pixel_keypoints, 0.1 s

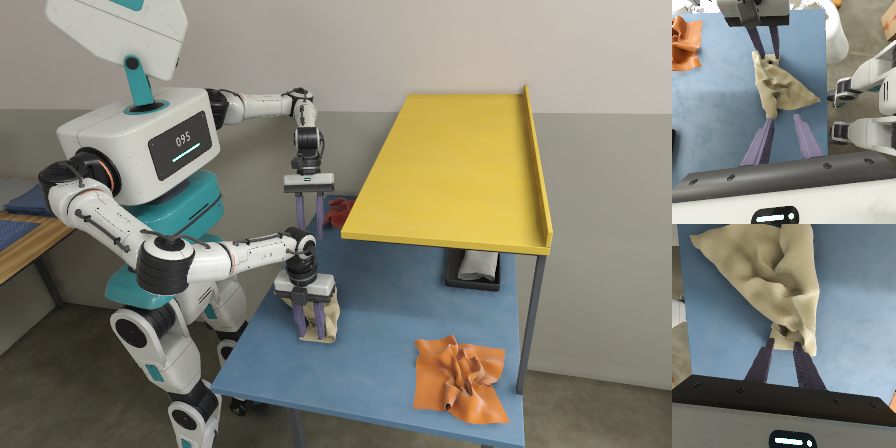R -58 261 1159, 9 85 52, 96 7 -28, 36. L -67 32 1295, 4 99 11, -99 2 14, 37. Base. Camera 841, -9 -85 -52

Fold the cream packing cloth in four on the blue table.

R469603501 L473450500 B500500500
